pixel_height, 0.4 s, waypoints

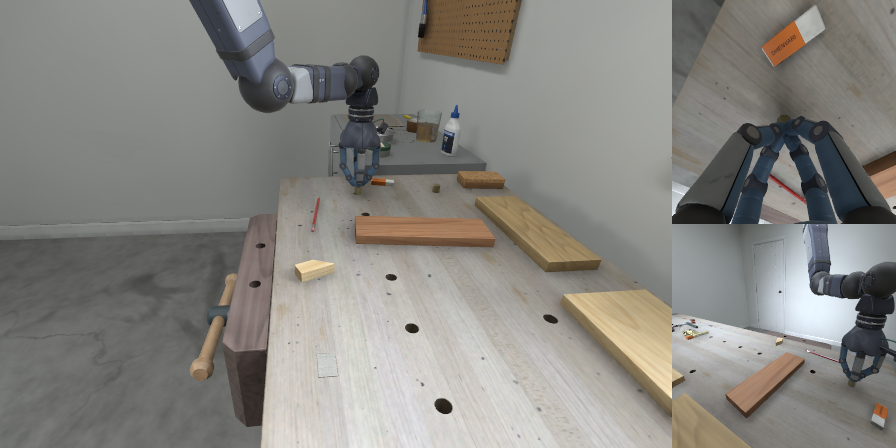R 62 328 855, 0 100 0, 5 0 -100, 0, tips 0 -7 147, 11 0 147, 1 8 147, -9 1 148. Base. Camera 366, 1 47 88, 100 -2 0

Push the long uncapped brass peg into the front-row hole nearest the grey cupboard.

R357175047t500504497i494500497m501495497r507500496 B500500500
